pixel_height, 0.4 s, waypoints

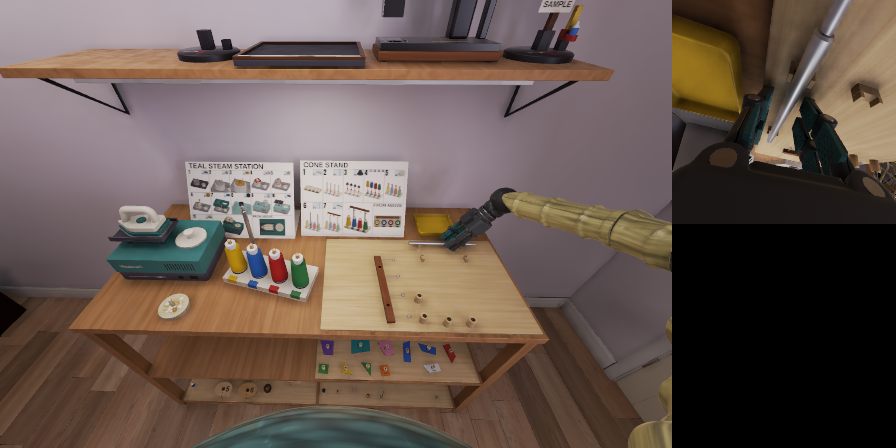R 437 703 702, -54 84 2, -2 1 -100, 37. Base. Camera 742, 0 66 75, 100 0 0

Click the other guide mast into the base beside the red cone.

R449240039499499501463 B500500499
